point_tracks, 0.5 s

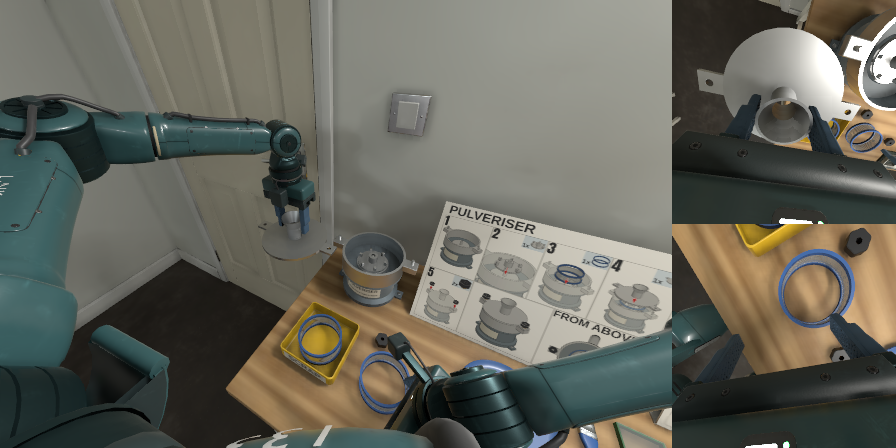R 94 312 395, -26 61 75, 70 -42 58, 110. L -105 1 590, 1 80 60, 88 28 -38, 57. Base. Camera 563, 0 -80 -60
0: (433.1, 410.0, 0.305)
1: (367.8, 450.2, 0.357)
2: (412.0, 380.3, 0.433)
10: (286.4, 179.1, 0.518)
11: (305.7, 227.8, 0.575)
12: (280.2, 219.0, 0.605)
base: (0.000, 0.000, 0.000)

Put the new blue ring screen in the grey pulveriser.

0: (430.6, 388.0, 0.325)
1: (369.2, 428.9, 0.377)
2: (411.3, 365.8, 0.453)
10: (286.2, 178.3, 0.516)
11: (303.9, 226.6, 0.576)
12: (281.6, 218.9, 0.601)
